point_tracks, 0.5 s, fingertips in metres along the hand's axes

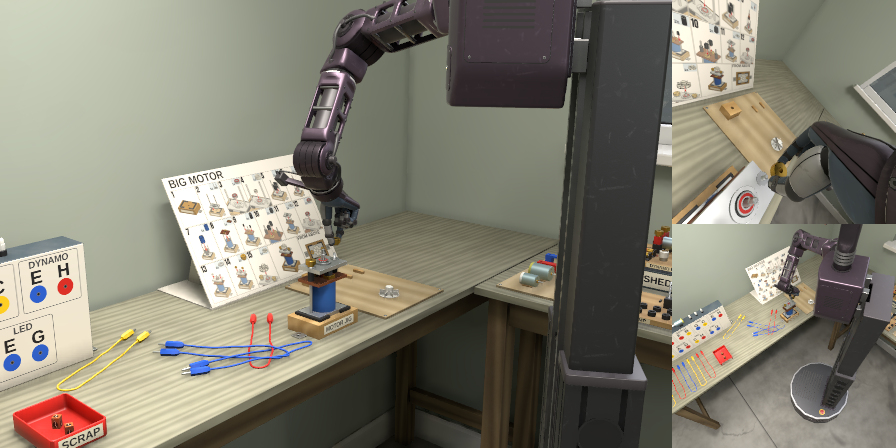R -2 28 1510, 0 97 26, 51 -22 83, 7, tips 12 26 104, 13 53 105, 6 38 53, -8 35 48, -18 35 43. Base. Camera 599, 0 -97 -26
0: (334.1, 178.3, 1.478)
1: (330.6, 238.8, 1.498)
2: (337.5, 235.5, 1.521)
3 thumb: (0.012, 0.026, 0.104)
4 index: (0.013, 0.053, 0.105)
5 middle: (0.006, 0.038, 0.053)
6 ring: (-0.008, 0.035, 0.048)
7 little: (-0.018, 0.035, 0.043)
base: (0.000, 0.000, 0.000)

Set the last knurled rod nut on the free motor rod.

0: (334.1, 180.9, 1.478)
1: (332.3, 241.0, 1.500)
2: (334.9, 238.3, 1.519)
3 thumb: (0.014, 0.038, 0.101)
4 index: (0.015, 0.042, 0.102)
7 little: (-0.018, 0.035, 0.042)
